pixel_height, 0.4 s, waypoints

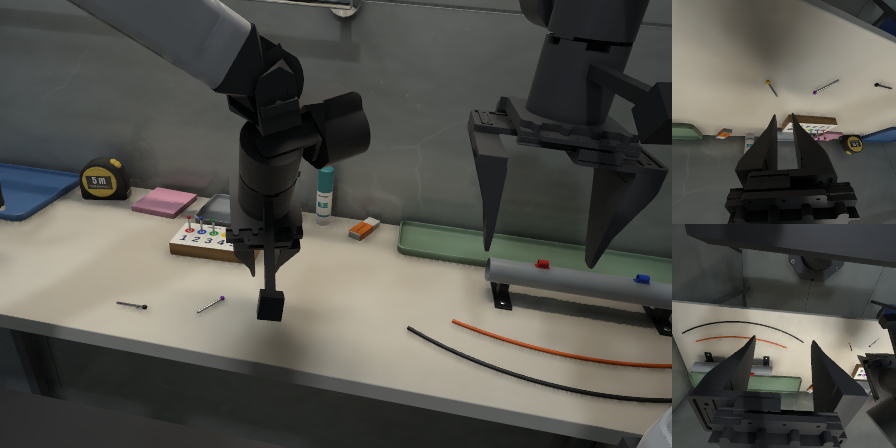R 170 182 313, -2 100 -1, -98 -2 17, 75. L -64 329 471, -13 84 53, -97 -1 -23, 21. Camera 382, 3 49 87, 100 -7 0

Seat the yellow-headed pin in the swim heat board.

R540243200 L275291030492481498500
